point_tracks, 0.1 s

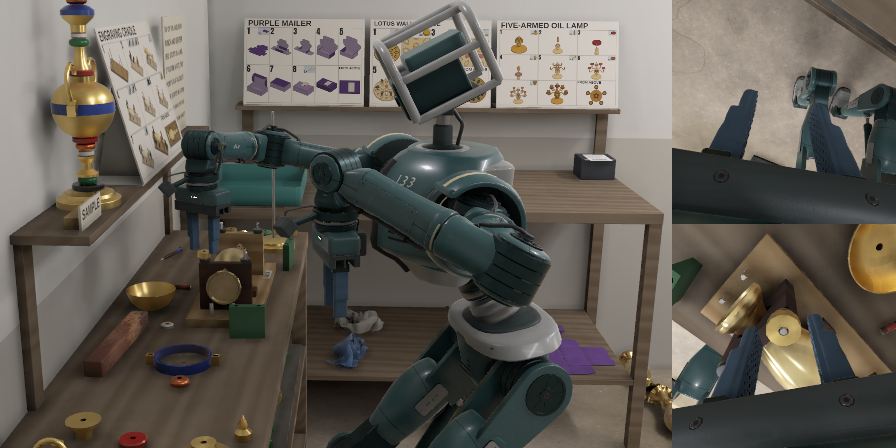R -271 44 1844, 0 97 25, -84 -14 52, 40. L -1 122 1380, 0 97 25, -25 -24 94, 45. Base. Camera 1420, 1 -97 -25
0: (201.0, 187.3, 1.814)
1: (214.4, 246.7, 1.829)
2: (191.9, 242.3, 1.860)
10: (334.5, 226.9, 1.350)
11: (329.3, 295.7, 1.410)
12: (340.0, 309.5, 1.350)
base: (0.000, 0.000, 0.000)

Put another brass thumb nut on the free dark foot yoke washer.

0: (206.9, 176.0, 1.822)
1: (220.7, 235.0, 1.839)
2: (197.0, 231.2, 1.867)
10: (340.7, 225.0, 1.348)
11: (334.6, 293.8, 1.409)
12: (346.8, 307.8, 1.348)
